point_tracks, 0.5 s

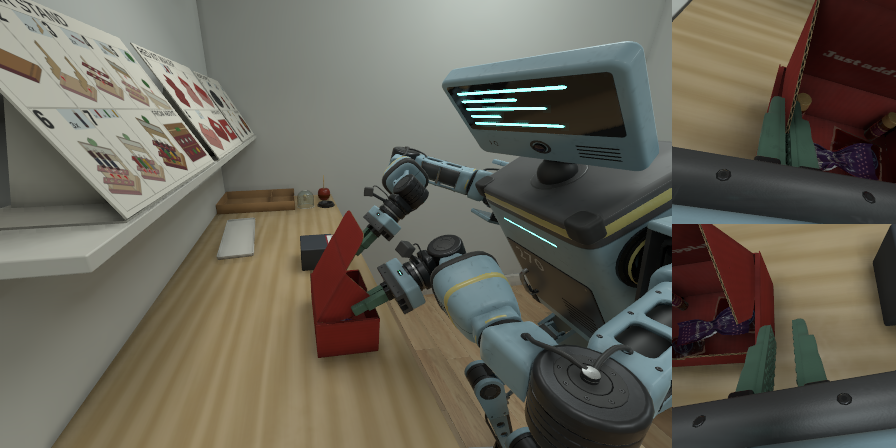R 55 66 806, -68 73 8, -26 -34 90, 16. L 43 167 601, -88 48 1, -19 -37 91, 1. Base. Camera 478, -1 -93 -35
0: (386.4, 215.1, 0.797)
1: (357.6, 250.4, 0.790)
2: (353.3, 244.7, 0.823)
10: (409.1, 277.5, 0.600)
11: (355.2, 302.7, 0.611)
12: (357.9, 309.3, 0.591)
base: (0.000, 0.000, 0.000)

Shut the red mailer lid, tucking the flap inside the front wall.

0: (371.2, 194.5, 0.822)
1: (352.6, 233.7, 0.798)
2: (344.2, 229.4, 0.825)
10: (408.6, 277.6, 0.601)
11: (354.9, 303.0, 0.612)
12: (358.0, 310.3, 0.591)
